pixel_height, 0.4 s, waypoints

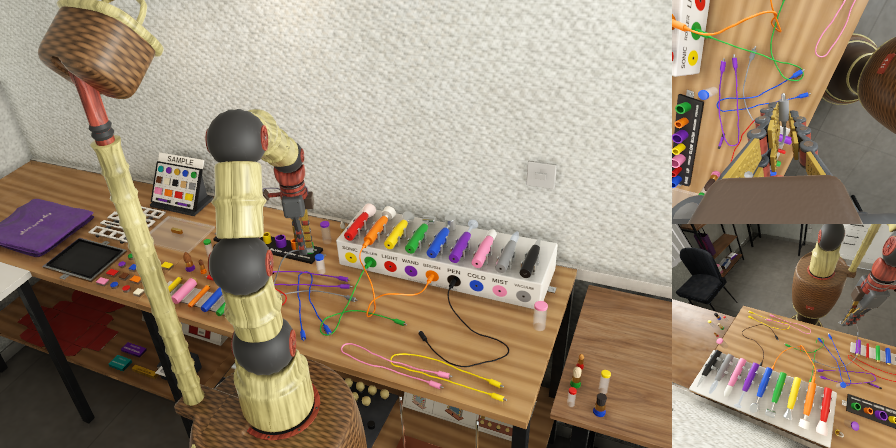R -204 1042 1422, 1 100 1, -7 1 -100, 12. Base. Camera 1319, -6 57 82, 99 11 0

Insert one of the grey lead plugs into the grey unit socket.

R280219390498471501488
